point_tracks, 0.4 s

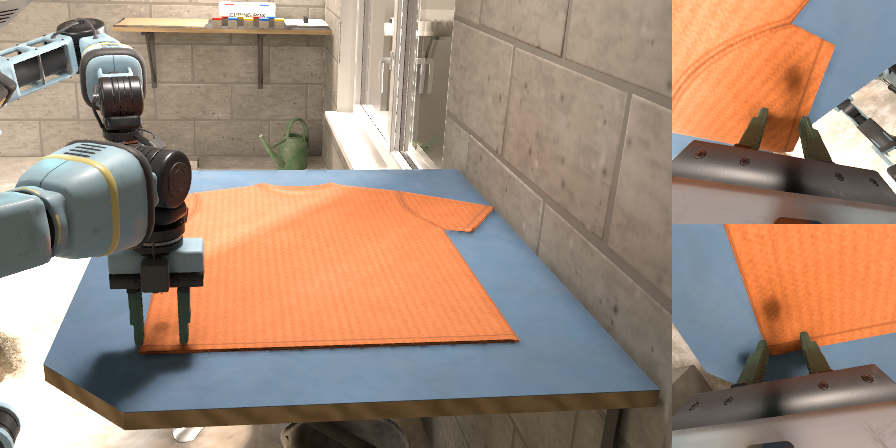R -222 138 986, -3 93 35, 99 -2 13, 44. L -377 -26 1414, -2 94 35, -77 21 -61, 44. Base. Camera 1302, 3 -94 -35
0: (155.6, 244.3, 0.944)
1: (134.8, 332.6, 0.982)
2: (186.3, 330.7, 0.990)
10: (123.2, 145.0, 1.372)
11: (111.5, 212.4, 1.395)
12: (144.0, 205.5, 1.434)
base: (0.000, 0.000, 0.000)

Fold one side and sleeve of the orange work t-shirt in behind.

0: (155.7, 247.0, 0.945)
1: (135.0, 335.0, 0.983)
2: (186.5, 333.1, 0.992)
10: (123.4, 146.7, 1.373)
11: (111.7, 214.1, 1.396)
12: (144.2, 207.1, 1.435)
